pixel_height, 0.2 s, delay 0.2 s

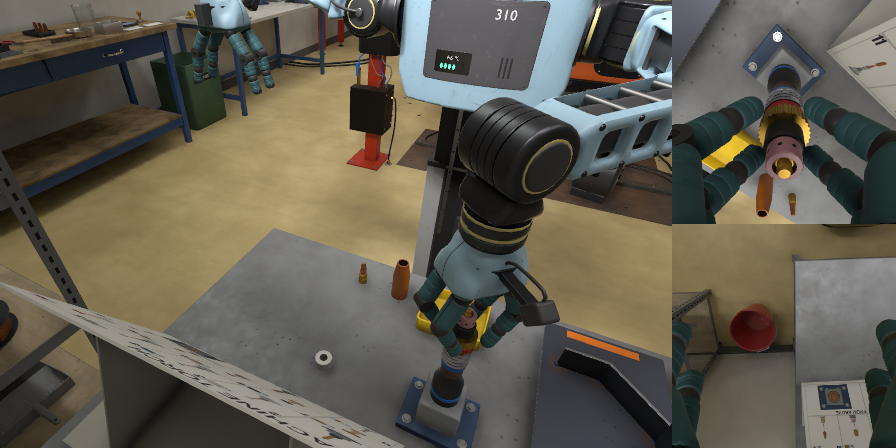R -185 207 724, 0 100 0, 88 0 -48, 112, tips 19 -66 131, 19 66 131, -19 66 131, -19 -66 131. L 143 359 290, 0 100 0, -97 0 -25, 24, tips 19 20 131, 19 -20 131, -19 -21 131, -19 20 131. Base. Camera 554, 0 59 81, 100 0 0

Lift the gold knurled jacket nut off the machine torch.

R232077347500500500500t500500500i500500500m500500500r500500500 L462328194500623500500t500501500i500500500m500500500r500501500 B500500500
